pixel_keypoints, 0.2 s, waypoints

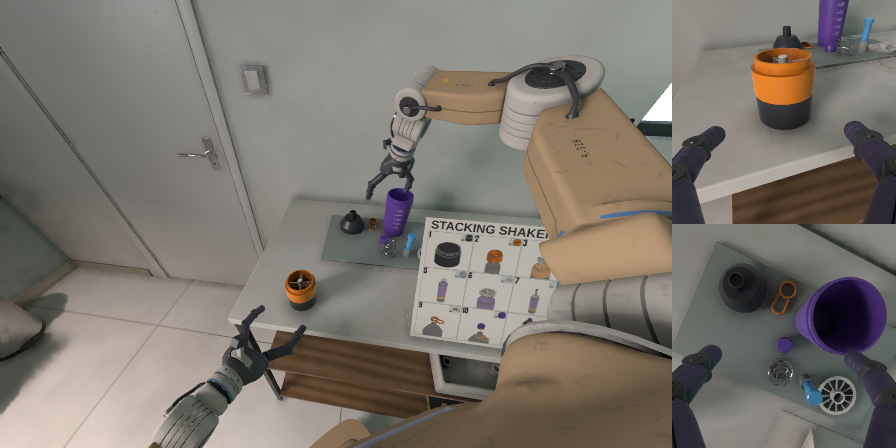R 162 -98 699, -4 55 84, 97 -19 17, 107, tips 0 -62 146, 0 61 147. L -138 235 548, 40 -37 84, 91 26 -32, 104, tips 0 61 146, 0 -60 147. Base. Head -33 39. Camera 576, 0 -78 -63

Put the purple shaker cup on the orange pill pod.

R568404523536451527576443520t500500500i500500500 L407707500466658498422626502t500500500i500500500 B500500500
